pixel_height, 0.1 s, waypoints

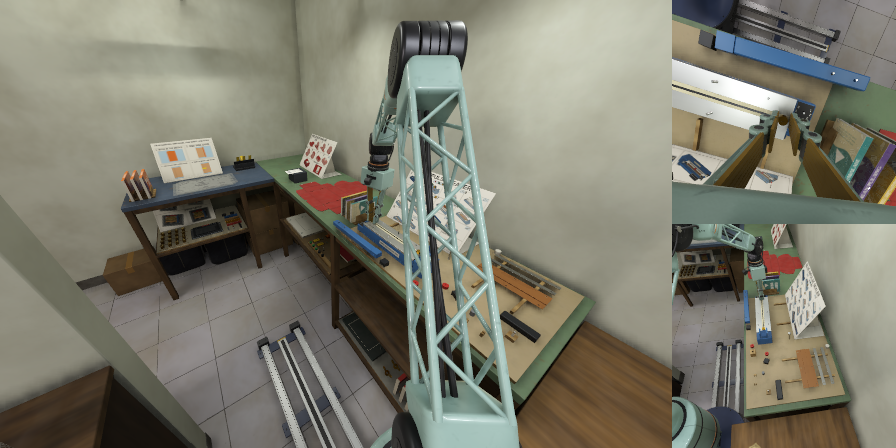R 177 542 933, 0 100 -1, -67 1 74, 22. Base. Camera 648, 0 53 85, 100 0 0

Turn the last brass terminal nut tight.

R371218106501499500499 B500500501
